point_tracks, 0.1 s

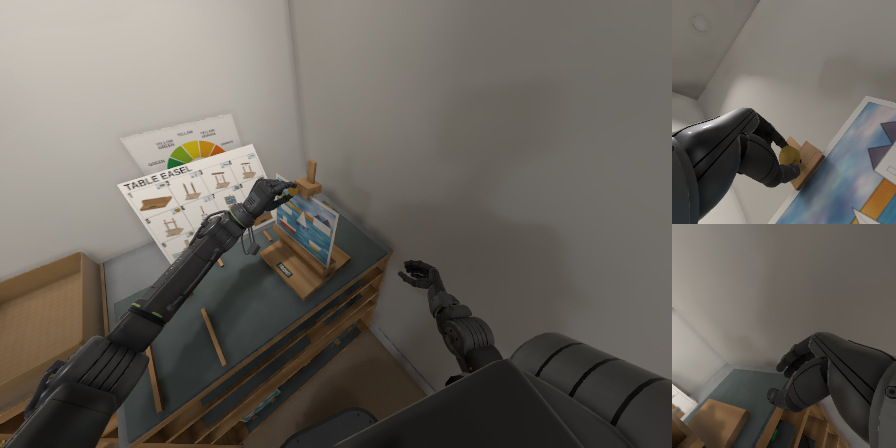R 187 123 602, -74 -20 64, 63 -54 56, 24, tips 13 21 104, 17 57 106, 3 58 105, -11 58 102, -23 60 92. L -113 -84 569, 69 -32 65, -34 65 68, 12, tips 12 -22 104, 13 -55 105, 5 -38 52, -8 -36 47, -18 -35 43. Base. Head -20 45. Camera 648, 0 -71 -71
0: (452.4, 285.9, 0.525)
1: (400.6, 274.2, 0.590)
2: (408.1, 263.5, 0.615)
3: (0.013, 0.021, 0.104)
4: (0.017, 0.057, 0.106)
5: (0.003, 0.058, 0.105)
6: (-0.011, 0.058, 0.102)
7: (-0.023, 0.060, 0.092)
10: (246.0, 202.1, 0.491)
11: (289.4, 194.4, 0.580)
12: (292.0, 185.0, 0.558)
13: (0.012, -0.022, 0.104)
14: (0.013, -0.055, 0.105)
15: (0.005, -0.038, 0.052)
16: (-0.008, -0.036, 0.047)
17: (-0.018, -0.035, 0.043)
base: (0.000, 0.000, 0.000)
head: (-0.357, 0.785)

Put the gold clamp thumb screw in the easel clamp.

0: (452.4, 285.9, 0.525)
1: (400.5, 274.3, 0.590)
2: (408.1, 263.5, 0.615)
4: (0.018, 0.057, 0.106)
7: (-0.023, 0.059, 0.092)
10: (250.5, 200.7, 0.498)
11: (293.2, 191.6, 0.583)
12: (294.9, 185.7, 0.569)
13: (0.013, -0.038, 0.100)
14: (0.015, -0.040, 0.100)
16: (-0.008, -0.035, 0.047)
